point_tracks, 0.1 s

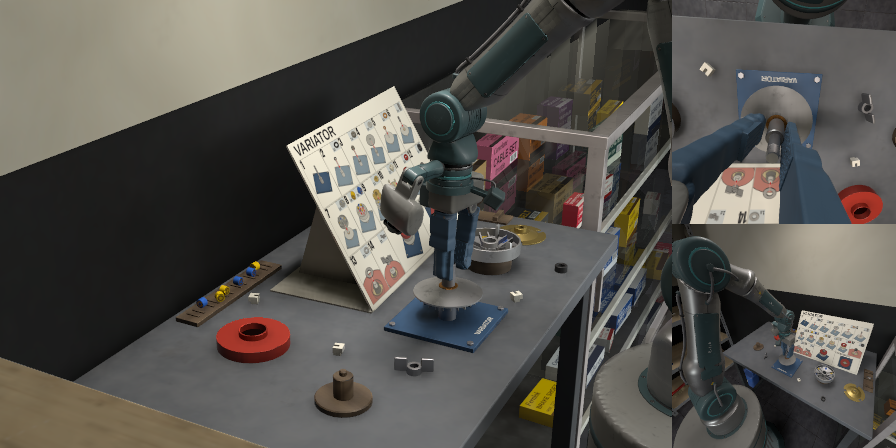R 169 71 1478, 0 93 37, -68 27 -68, 24. Base. Camera 719, -1 -93 -38
0: (448.1, 195.7, 1.434)
1: (453.0, 264.4, 1.493)
2: (435.6, 273.1, 1.463)
base: (0.000, 0.000, 0.000)

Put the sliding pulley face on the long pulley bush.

0: (447.9, 193.9, 1.432)
1: (454.7, 261.8, 1.495)
2: (433.4, 272.4, 1.458)
